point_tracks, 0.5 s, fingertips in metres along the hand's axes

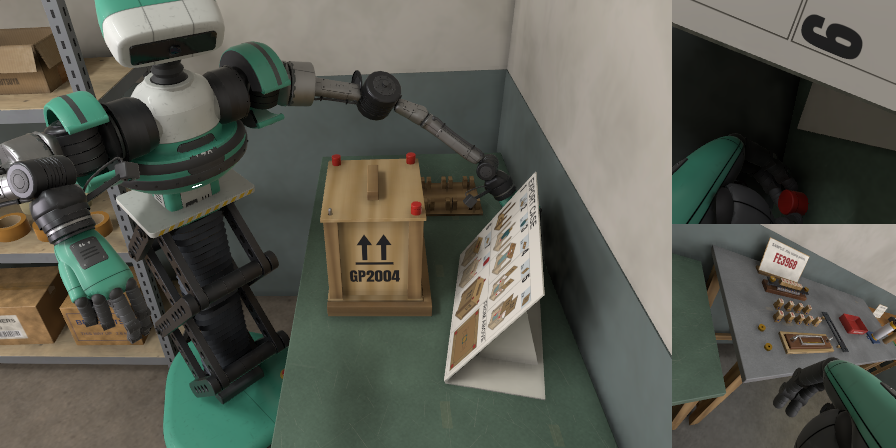R -289 134 761, 5 82 57, 67 39 -63, 40, tips 15 19 124, 24 74 125, 6 74 125, -10 40 66, -21 40 59. L 491 40 1442, 25 68 69, -66 -40 64, 14, tips 15 -33 124, 24 -64 126, 6 -59 125, -10 -41 63, -21 -39 57. Base. Camera 899, -6 -82 -57
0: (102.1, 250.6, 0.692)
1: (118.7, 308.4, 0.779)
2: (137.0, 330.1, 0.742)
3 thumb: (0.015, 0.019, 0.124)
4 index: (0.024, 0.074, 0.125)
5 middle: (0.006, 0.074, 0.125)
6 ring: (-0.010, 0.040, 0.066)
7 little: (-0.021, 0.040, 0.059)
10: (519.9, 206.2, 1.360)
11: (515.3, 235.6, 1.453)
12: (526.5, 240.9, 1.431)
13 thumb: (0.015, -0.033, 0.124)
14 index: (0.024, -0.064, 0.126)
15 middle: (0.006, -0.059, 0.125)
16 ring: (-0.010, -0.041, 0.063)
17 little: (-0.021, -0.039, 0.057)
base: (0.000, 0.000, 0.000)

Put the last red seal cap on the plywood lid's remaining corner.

0: (102.1, 250.7, 0.692)
1: (118.7, 308.5, 0.779)
2: (137.0, 330.1, 0.742)
3 thumb: (0.015, 0.020, 0.124)
10: (521.6, 187.1, 1.330)
11: (518.5, 219.2, 1.419)
12: (525.4, 222.1, 1.407)
13 thumb: (0.016, -0.041, 0.122)
14 index: (0.023, -0.059, 0.124)
15 middle: (0.006, -0.056, 0.124)
16 ring: (-0.010, -0.041, 0.058)
17 little: (-0.021, -0.040, 0.053)
